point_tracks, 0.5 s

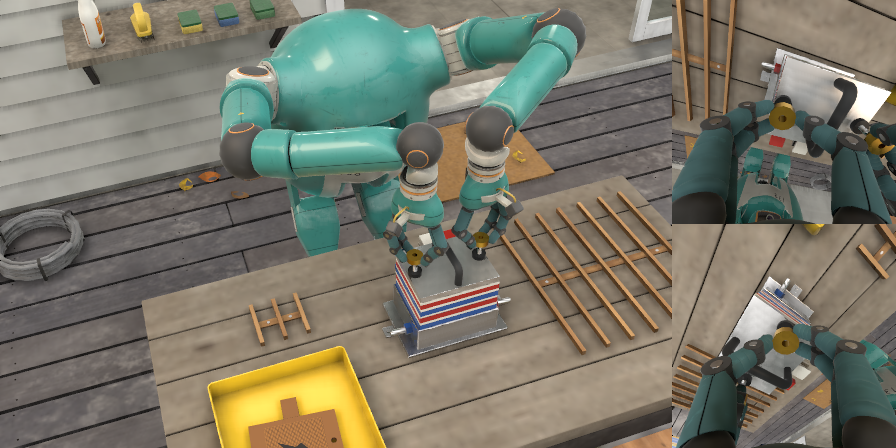R 138 53 1341, 4 74 68, -84 -34 43, 20, tips 0 -19 145, 12 18 147, -12 19 146. L 254 23 1366, 6 73 68, -85 40 -35, 20, tips 0 19 145, 12 -19 146, -12 -17 145. Base. Camera 1146, -5 -73 -68
0: (416.8, 201.4, 1.260)
1: (425.0, 257.9, 1.332)
2: (404.7, 249.6, 1.349)
3: (0.000, -0.019, 0.145)
4: (0.012, 0.018, 0.147)
5: (-0.012, 0.019, 0.146)
10: (483.4, 184.0, 1.285)
11: (470.0, 240.6, 1.360)
12: (487.6, 231.6, 1.373)
13: (0.000, 0.019, 0.145)
14: (0.012, -0.019, 0.146)
15: (-0.012, -0.017, 0.145)
base: (0.000, 0.000, 0.000)

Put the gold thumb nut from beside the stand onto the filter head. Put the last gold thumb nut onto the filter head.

0: (416.6, 206.1, 1.266)
1: (420.8, 260.5, 1.342)
2: (408.3, 255.3, 1.353)
3: (0.000, -0.011, 0.142)
4: (0.012, 0.011, 0.145)
5: (-0.012, 0.014, 0.144)
10: (483.0, 188.4, 1.291)
11: (473.1, 242.8, 1.368)
12: (483.9, 237.2, 1.377)
13: (0.000, 0.006, 0.140)
14: (0.012, -0.007, 0.142)
15: (-0.012, -0.009, 0.143)
